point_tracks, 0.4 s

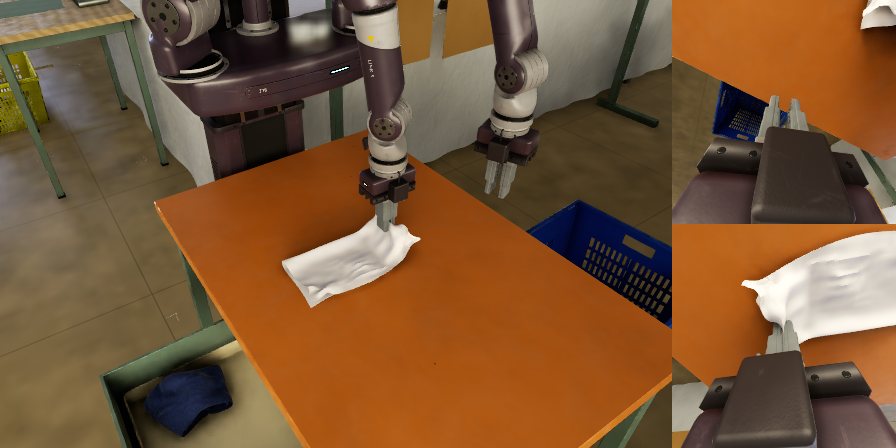R 97 -3 1026, 3 78 62, -86 33 -38, 3. L 301 -68 976, 3 78 62, -80 -36 49, 16. Base. Camera 1481, -3 -79 -62
0: (386.7, 169.3, 0.951)
1: (389.5, 219.4, 1.030)
2: (379.9, 223.3, 1.022)
10: (508.2, 128.6, 0.902)
11: (487.6, 183.3, 0.985)
12: (505.8, 189.5, 0.967)
base: (0.000, 0.000, 0.000)

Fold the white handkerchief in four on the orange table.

0: (362.9, 161.2, 0.908)
1: (370.0, 213.0, 0.988)
2: (359.6, 217.4, 0.980)
10: (508.4, 128.8, 0.902)
11: (487.8, 183.5, 0.985)
12: (506.0, 189.7, 0.968)
